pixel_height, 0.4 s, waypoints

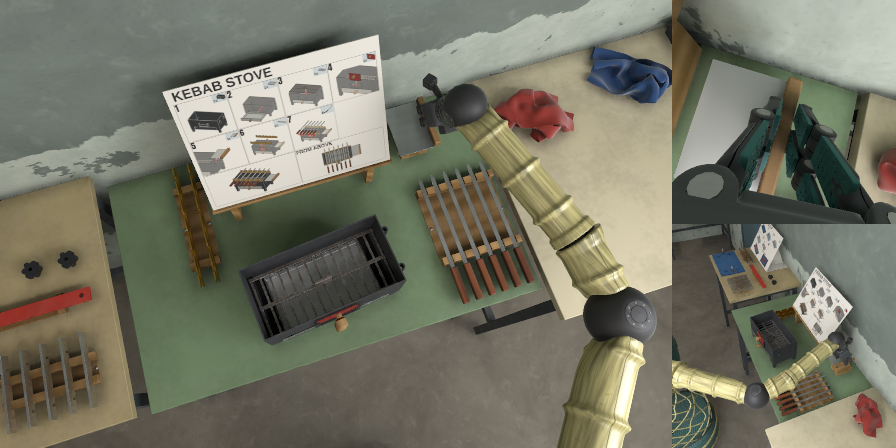R 224 1094 607, -13 90 43, 96 0 29, 16. Base. Camera 1221, 0 96 29, 100 0 0

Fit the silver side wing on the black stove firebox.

R449154191500494501484 B500500500
